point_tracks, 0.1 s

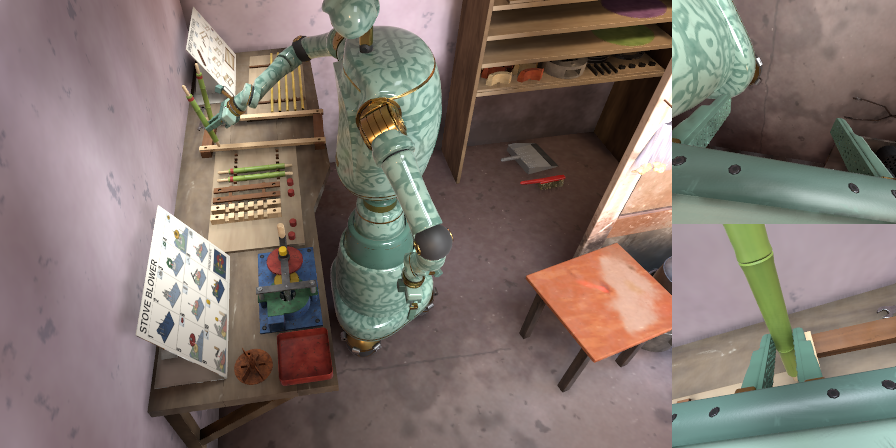R -471 -366 1827, -80 43 41, -5 -73 68, 21. L 240 257 1638, -2 65 76, 7 75 -65, 110. Base. Camera 2020, -4 -68 -73
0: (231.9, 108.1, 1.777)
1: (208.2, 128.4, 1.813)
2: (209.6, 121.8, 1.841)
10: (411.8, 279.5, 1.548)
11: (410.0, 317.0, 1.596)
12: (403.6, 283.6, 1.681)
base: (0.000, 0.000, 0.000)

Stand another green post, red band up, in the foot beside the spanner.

0: (232.9, 108.5, 1.804)
1: (206.6, 123.8, 1.835)
2: (207.2, 120.6, 1.848)
10: (411.7, 279.5, 1.548)
11: (410.0, 317.0, 1.596)
12: (403.6, 283.7, 1.681)
